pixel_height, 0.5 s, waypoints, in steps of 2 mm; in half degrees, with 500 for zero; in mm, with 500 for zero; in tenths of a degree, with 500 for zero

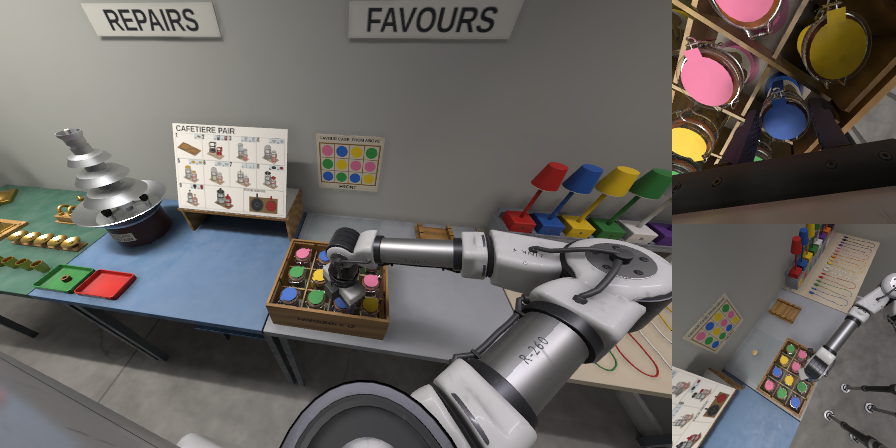R 18 567 307, 0 100 0, 60 0 -80, 54. Base. Camera 1413, 0 67 74, 100 0 0

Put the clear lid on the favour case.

R342274457500500500500 B500500500
